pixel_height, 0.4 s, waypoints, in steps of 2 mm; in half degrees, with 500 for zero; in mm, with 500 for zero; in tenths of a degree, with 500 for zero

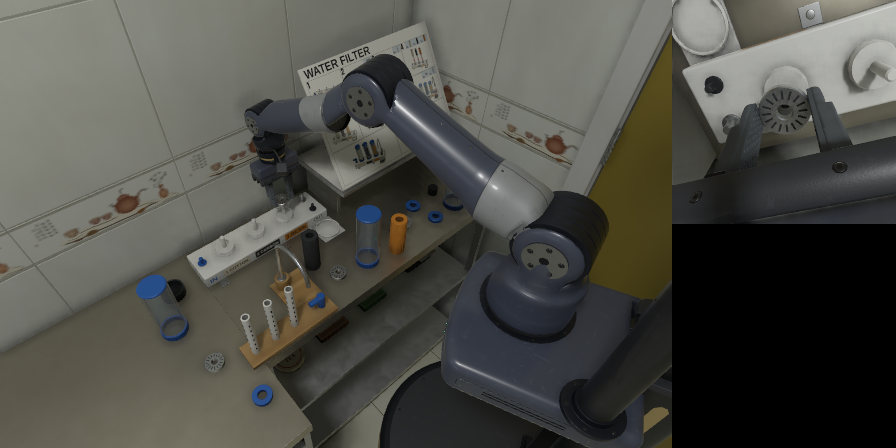R -164 730 827, 6 100 -7, -77 0 -64, 40. Base. Camera 1614, -2 71 71, 100 3 0

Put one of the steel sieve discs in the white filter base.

R282204430500499500490 B499500500
